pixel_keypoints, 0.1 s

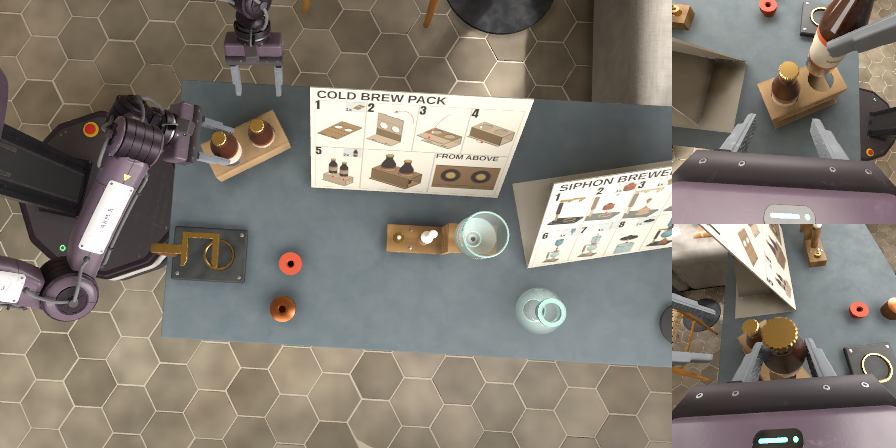R -222 -156 1276, 70 15 70, -11 99 -10, 53. L -160 -279 1320, -1 65 76, -100 -2 1, 72. Camera 1436, -1 -9 -100

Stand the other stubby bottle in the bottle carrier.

R330354506384353505381396506 L417222500
